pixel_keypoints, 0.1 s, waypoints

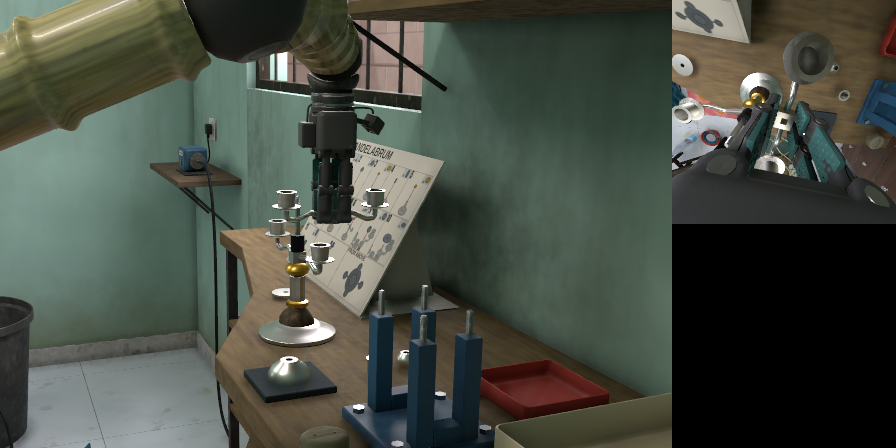R -7 -22 1243, -1 98 19, 23 19 -95, 22. Camera 1259, 1 -98 -20

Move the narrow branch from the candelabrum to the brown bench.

R555417552553526548555534553
